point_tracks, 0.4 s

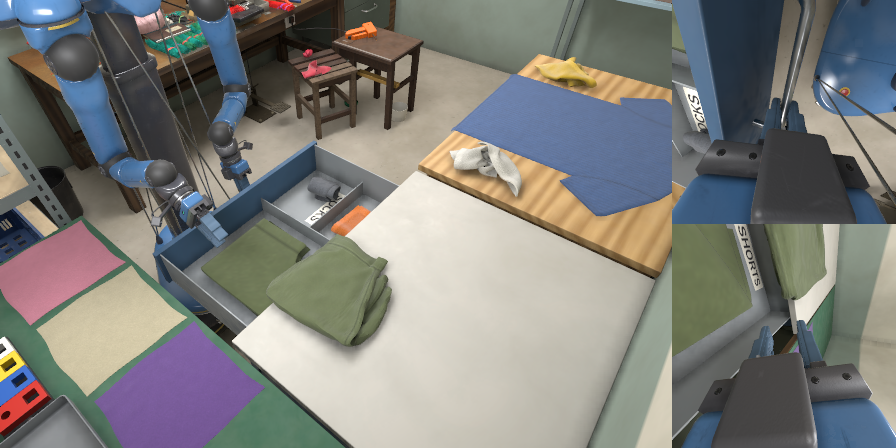R -296 36 1110, 68 73 -3, 36 -37 -86, 36. L -307 -108 1492, 25 79 57, -73 -23 64, 12. Base. Camera 1047, -3 -69 -72
0: (187.1, 202.8, 1.114)
1: (217.2, 241.0, 1.134)
2: (220.1, 233.4, 1.086)
10: (232.0, 161.0, 1.424)
11: (242.6, 190.5, 1.502)
12: (248.1, 192.3, 1.482)
base: (0.000, 0.000, 0.000)

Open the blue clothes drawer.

10: (231.9, 160.9, 1.425)
11: (240.3, 189.8, 1.511)
12: (250.1, 192.9, 1.475)
